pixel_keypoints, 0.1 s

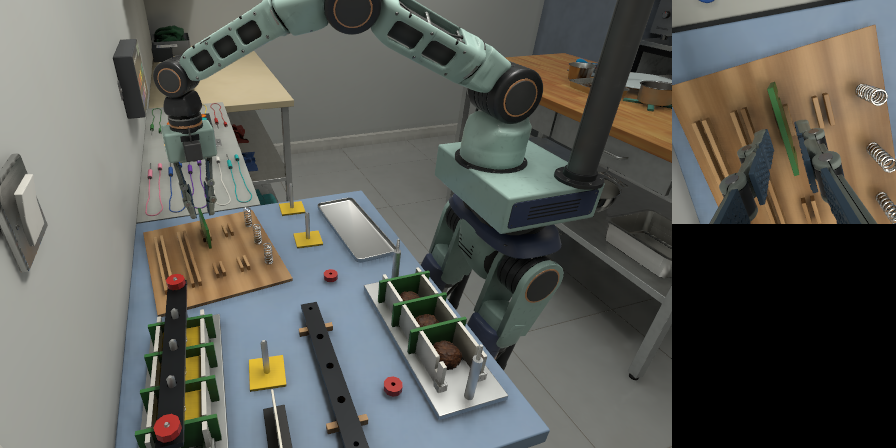R -297 -39 996, 0 85 53, 92 -21 34, 26. Base. Camera 586, 1 -85 -53

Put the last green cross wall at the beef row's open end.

R356398500354476500375470500 B500500500
